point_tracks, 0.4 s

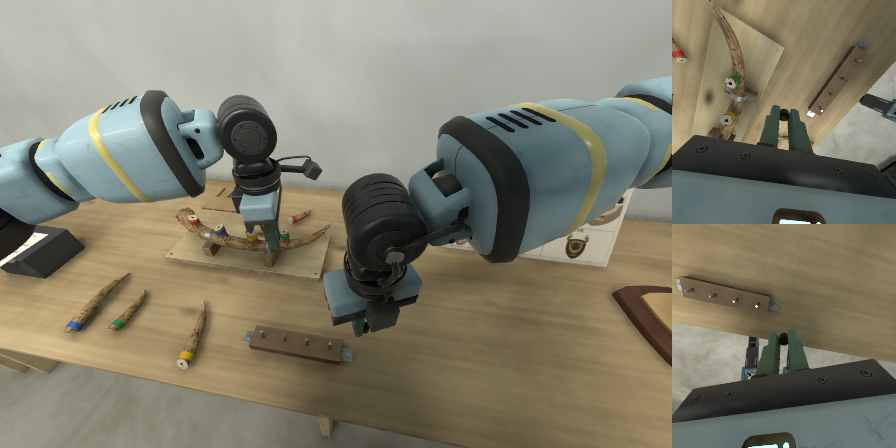R 44 153 365, 1 75 66, 96 -19 20, 13. L -118 29 458, 0 74 67, 10 66 -74, 13. Base. Head 0 42. Camera 1368, 0 -74 -67
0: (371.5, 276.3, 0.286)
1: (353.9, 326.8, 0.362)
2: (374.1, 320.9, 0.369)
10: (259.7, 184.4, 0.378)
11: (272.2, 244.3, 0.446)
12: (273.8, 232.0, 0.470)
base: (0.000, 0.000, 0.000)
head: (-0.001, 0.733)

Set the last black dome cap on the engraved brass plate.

0: (372.1, 276.6, 0.286)
1: (358.3, 325.9, 0.363)
2: (370.7, 322.3, 0.367)
10: (260.0, 184.4, 0.377)
11: (272.8, 241.9, 0.450)
12: (273.7, 234.4, 0.465)
base: (0.003, -0.059, -0.012)
